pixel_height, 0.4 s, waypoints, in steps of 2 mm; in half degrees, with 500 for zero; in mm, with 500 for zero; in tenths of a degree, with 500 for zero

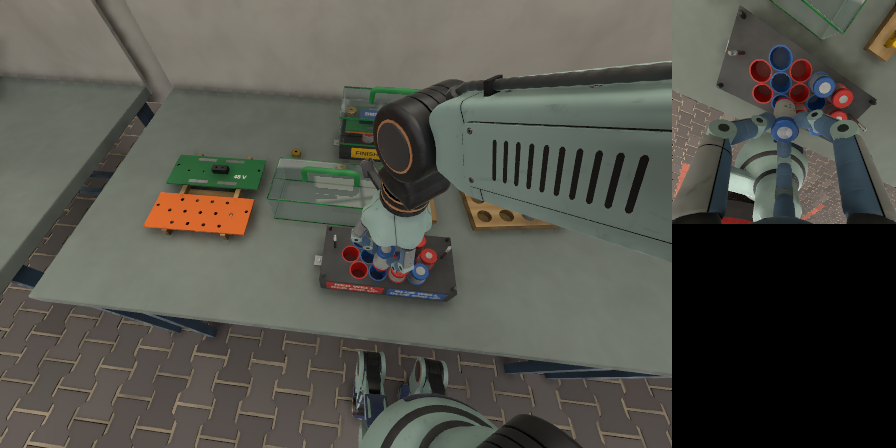R 85 419 197, 1 100 0, 99 -1 -11, 26, tips 0 -20 146, 18 11 146, -19 11 146. Base. Camera 1417, 0 86 51, 100 0 0

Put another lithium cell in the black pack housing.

R382256490499500500485t500513494i484491491m517490491 B500500500
